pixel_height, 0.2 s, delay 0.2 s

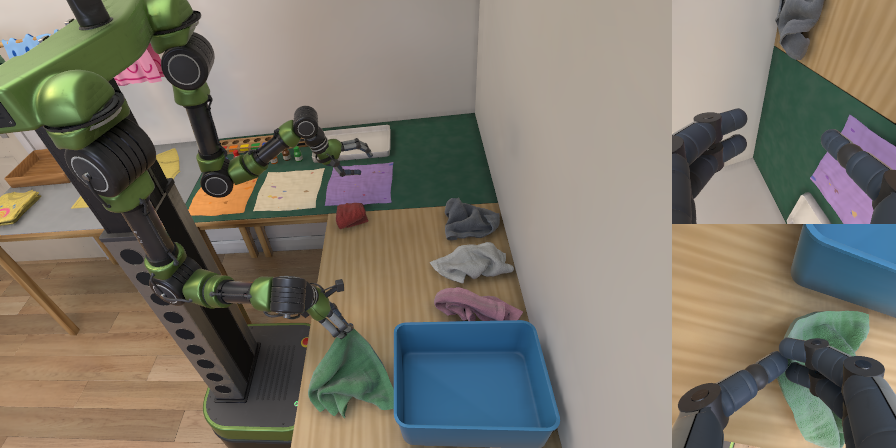R -135 930 654, 48 87 -6, 24 -20 -95, 0, tips 0 -6 142, 12 5 144, -12 8 145. L -55 820 1197, 82 56 13, -55 83 -9, 59, tips 0 39 145, 12 -37 146, -12 -37 146. Base. Camera 1062, -11 66 74, 99 17 0

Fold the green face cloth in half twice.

R347300194489481475500t500509496i500495498m500491497 L361161242500500500501t500500500i500500500m500500500 B500500500
